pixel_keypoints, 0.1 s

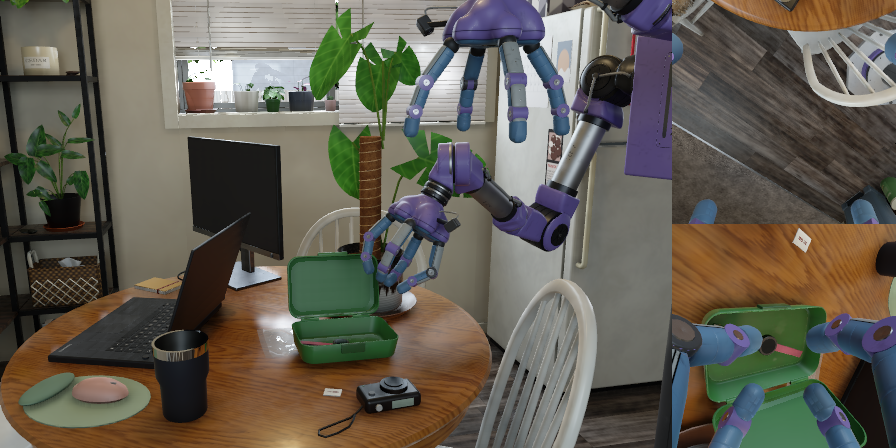R 104 106 1181, -52 86 -4, -81 -47 35, 57, tips 0 -38 179, 38 0 179, 0 38 179, -39 0 179. L 216 -141 832, 0 97 22, -9 -22 97, 195, tips 0 110 179, 110 0 179, 0 -110 179, -110 0 179. Camera 1299, -1 -98 -22

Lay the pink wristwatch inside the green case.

done
